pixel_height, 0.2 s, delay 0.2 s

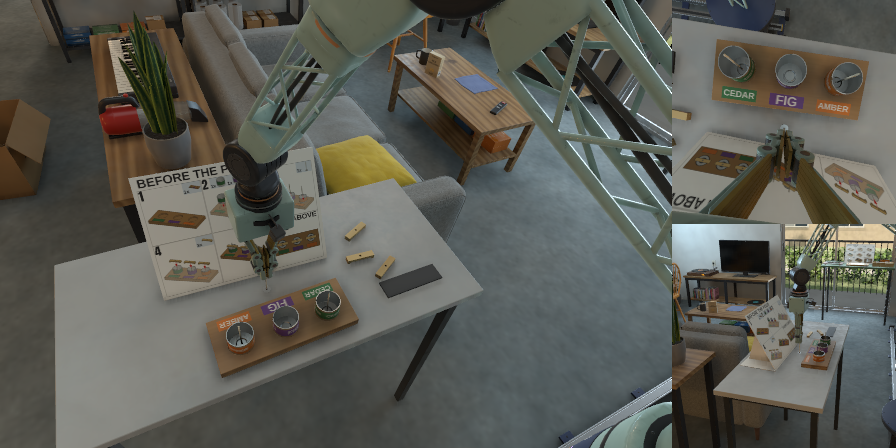R -104 789 570, 0 100 0, -90 0 -43, 2. Base. Camera 872, 6 73 68, 100 -8 0

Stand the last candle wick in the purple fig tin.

R264264099500500500498 B500500500
